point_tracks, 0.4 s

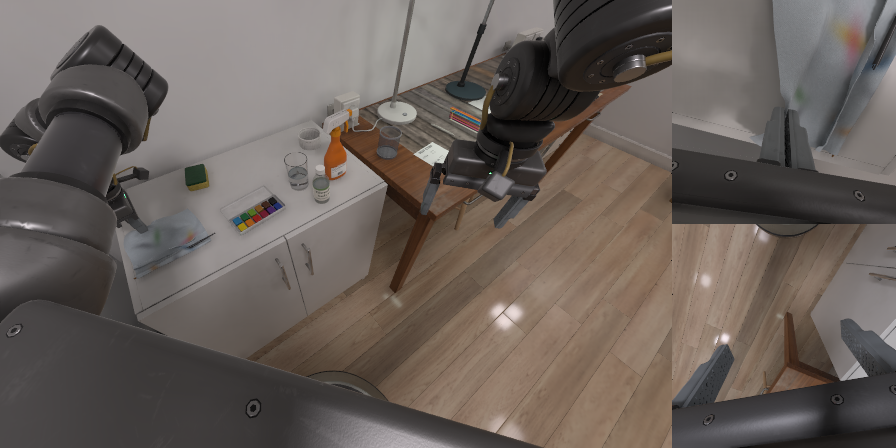R 212 -19 428, 0 61 79, -97 -19 15, 110. L -526 9 686, 0 60 80, 64 61 -46, 2. Base. Camera 615, 0 -61 -79
0: (497.4, 152.8, 0.333)
1: (502.5, 219.2, 0.418)
2: (421.8, 204.8, 0.438)
10: (108.5, 195.7, 0.590)
11: (141.2, 228.8, 0.681)
12: (138.9, 223.7, 0.691)
base: (0.000, 0.000, 0.000)

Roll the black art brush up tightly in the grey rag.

0: (497.2, 152.9, 0.333)
1: (502.4, 219.2, 0.419)
2: (421.8, 204.8, 0.438)
10: (105.0, 203.9, 0.531)
11: (141.4, 239.3, 0.621)
12: (138.7, 233.4, 0.631)
base: (0.000, 0.000, 0.001)
